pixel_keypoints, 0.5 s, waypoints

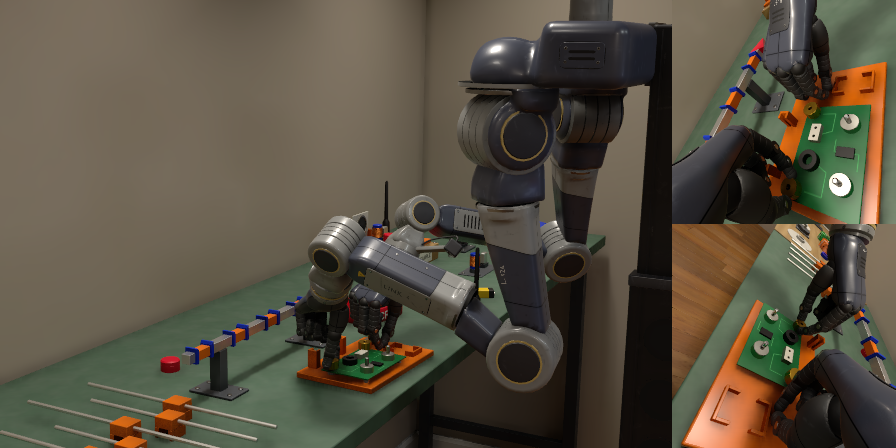R 77 206 1624, -2 98 19, -67 13 -73, 0, tips 15 39 121, 17 52 123, 6 43 73, -10 40 64, -21 40 58. L -7 214 1500, 0 98 19, 20 18 -96, 1, tips 5 -36 124, 24 -60 125, 7 -45 70, -10 -41 63, -21 -40 57. Base. Camera 533, 1 -98 -19

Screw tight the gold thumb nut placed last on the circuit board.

R544587502548684503538689501t500494503i498508503m500500500r500500500l500500500 L494590500495702499493694502t496503500i504497500m500500500r500500500l500500500 B500500500
